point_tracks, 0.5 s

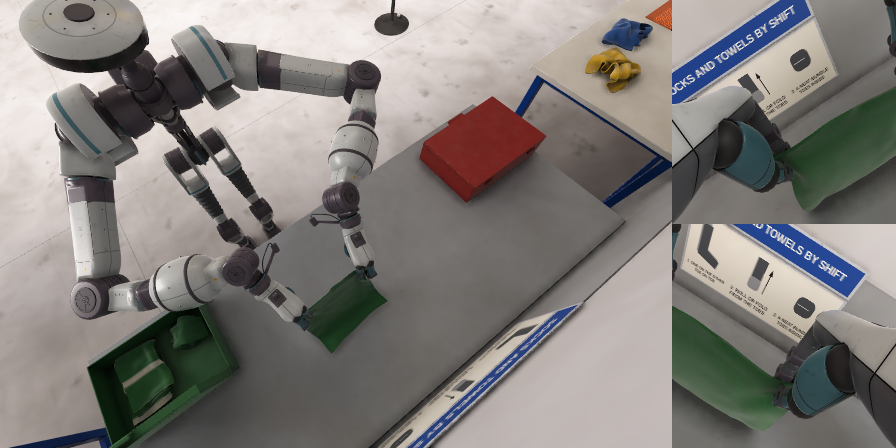R -93 275 959, 33 54 77, 63 48 -61, 0, tips 21 45 154, 31 65 156, 7 64 155. L 81 153 1002, 16 67 73, -43 -62 66, 0, tips 19 -48 154, 30 -62 155, 6 -61 154. Base. Camera 1988, -7 -42 -90
0: (286.2, 300.4, 0.866)
1: (302.1, 312.5, 0.965)
2: (305.9, 316.9, 0.953)
3: (0.021, 0.045, 0.154)
4: (0.031, 0.065, 0.156)
5: (0.007, 0.064, 0.155)
10: (356.6, 248.7, 0.914)
11: (359.5, 269.7, 1.008)
12: (362.6, 274.3, 0.995)
13: (0.019, -0.048, 0.154)
14: (0.030, -0.062, 0.155)
15: (0.006, -0.061, 0.154)
base: (0.000, 0.000, 0.000)

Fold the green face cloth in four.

0: (280.1, 290.2, 0.898)
1: (296.4, 303.8, 0.995)
2: (300.0, 307.9, 0.982)
3: (0.025, 0.080, 0.139)
4: (0.028, 0.040, 0.144)
5: (0.007, 0.054, 0.149)
10: (349.2, 240.8, 0.945)
11: (352.7, 262.4, 1.038)
12: (355.7, 266.7, 1.024)
13: (0.025, -0.082, 0.139)
14: (0.028, -0.039, 0.144)
15: (0.007, -0.053, 0.149)
